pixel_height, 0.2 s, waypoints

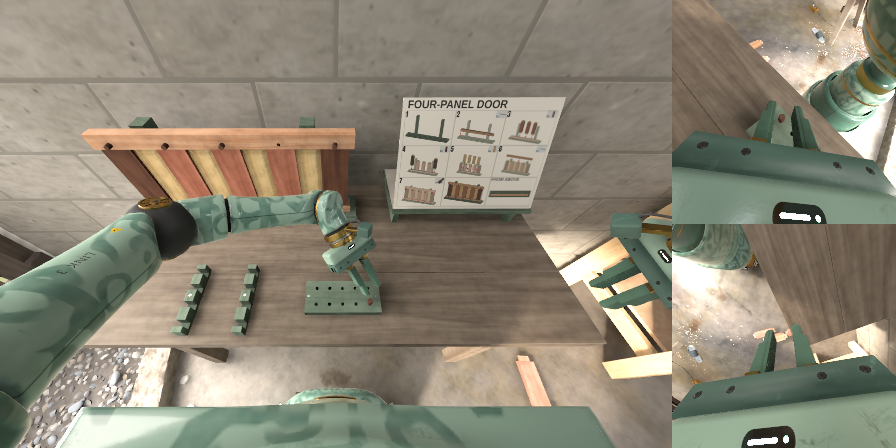R 437 358 144, 0 100 0, 19 0 98, 24. L 79 504 219, 51 62 -60, -78 3 -63, 23. Base. Head 0 51. Camera 606, 0 78 62, 100 0 0

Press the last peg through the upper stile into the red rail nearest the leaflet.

R606291248 L370292075494498499500 B500500500 E499499
